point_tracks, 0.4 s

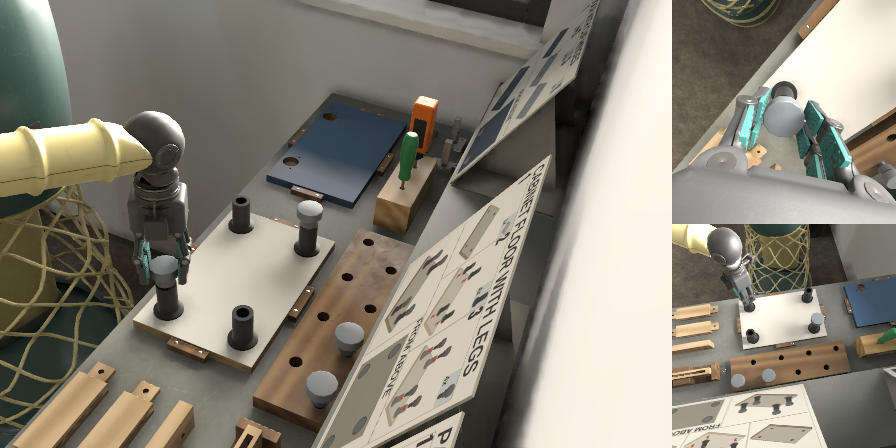R -272 66 1107, -9 77 63, 99 1 12, 45. Camera 894, 9 -77 -63
0: (157.6, 205.4, 1.031)
1: (142.1, 264.9, 1.103)
2: (184.2, 265.0, 1.111)

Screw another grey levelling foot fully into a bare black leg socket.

0: (157.1, 205.1, 1.030)
1: (137.9, 268.3, 1.095)
2: (187.8, 261.4, 1.116)
